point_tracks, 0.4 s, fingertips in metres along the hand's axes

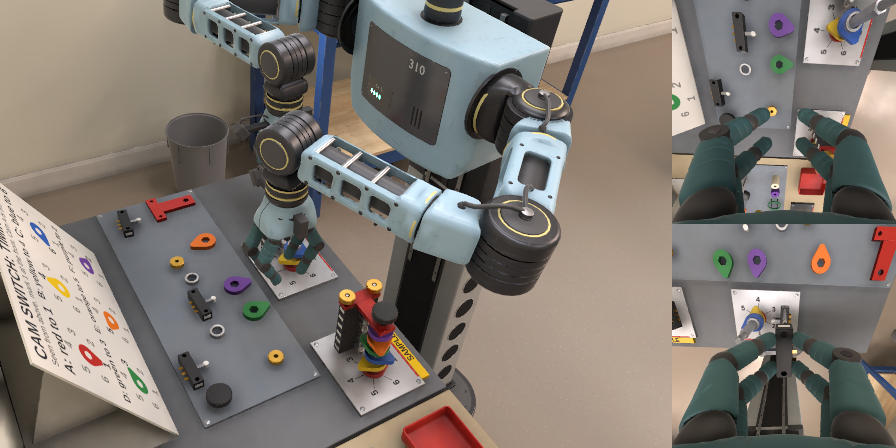R -97 -85 1169, -10 76 65, -56 -58 59, 13, tips 18 -14 131, 19 15 131, -19 15 132, -19 -15 131. L -80 60 1009, -9 75 66, 82 -31 47, 28, tips 18 22 132, 19 -22 132, -19 -21 131, -19 22 131. Camera 887, 9 -75 -65
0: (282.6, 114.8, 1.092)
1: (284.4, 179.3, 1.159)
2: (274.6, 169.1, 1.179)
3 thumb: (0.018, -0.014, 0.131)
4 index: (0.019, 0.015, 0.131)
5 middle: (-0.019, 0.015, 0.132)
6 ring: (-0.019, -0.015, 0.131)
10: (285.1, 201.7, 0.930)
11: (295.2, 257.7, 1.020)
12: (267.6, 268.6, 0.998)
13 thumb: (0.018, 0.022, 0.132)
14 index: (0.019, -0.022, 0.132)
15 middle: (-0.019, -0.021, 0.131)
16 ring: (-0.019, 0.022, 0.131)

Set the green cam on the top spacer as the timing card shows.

0: (285.0, 115.5, 1.094)
1: (285.1, 177.6, 1.166)
2: (279.6, 171.3, 1.179)
3 thumb: (0.018, -0.008, 0.129)
4 index: (0.019, 0.004, 0.127)
5 middle: (-0.019, 0.003, 0.127)
6 ring: (-0.019, -0.005, 0.127)
10: (285.0, 201.6, 0.930)
11: (295.0, 257.6, 1.020)
12: (267.4, 268.5, 0.998)
14 index: (0.019, -0.023, 0.132)
